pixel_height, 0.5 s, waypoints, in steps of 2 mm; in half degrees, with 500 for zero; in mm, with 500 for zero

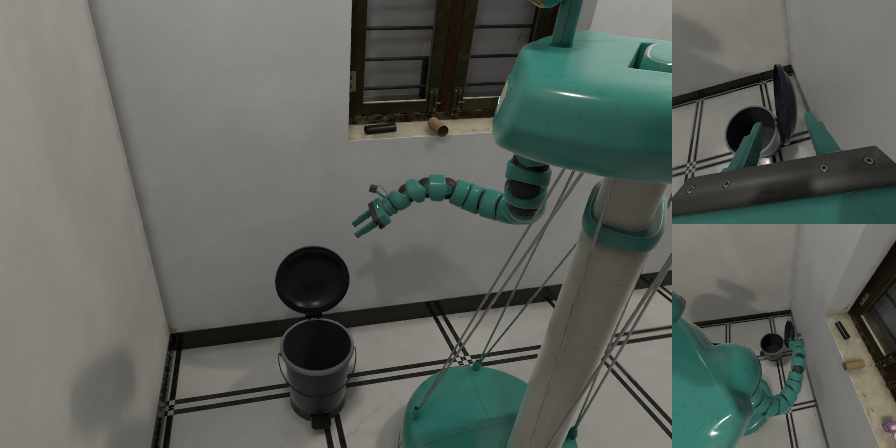R 83 820 1326, -77 63 -5, -10 -5 99, 56. Camera 1457, 1 52 86, 100 -1 0

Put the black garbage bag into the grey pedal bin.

R353194379503486502502
